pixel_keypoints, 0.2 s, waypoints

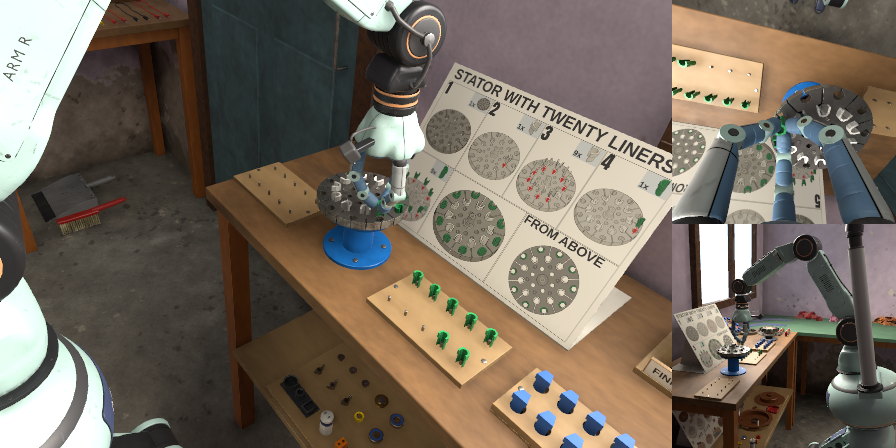R 67 -36 768, -7 80 60, -33 -58 74, 6, tips 0 -12 146, 9 5 146, -10 6 146. Base. Camera 568, 7 -80 -60

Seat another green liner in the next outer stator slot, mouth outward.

R553356501546470504540458498t500504498i495497497m506496497 B500500500
